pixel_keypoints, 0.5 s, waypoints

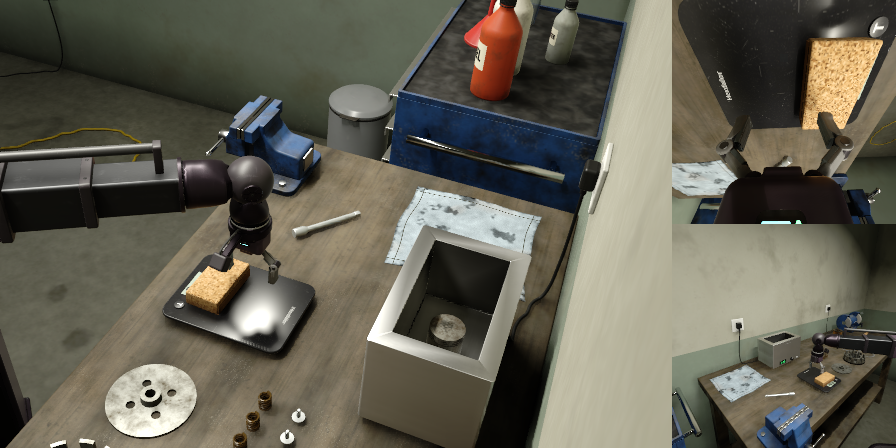R -143 84 1242, -6 77 64, -93 -28 25, 70. Camera 1807, 6 -77 -63

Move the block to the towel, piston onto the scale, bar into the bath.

R379483505405578503359552505
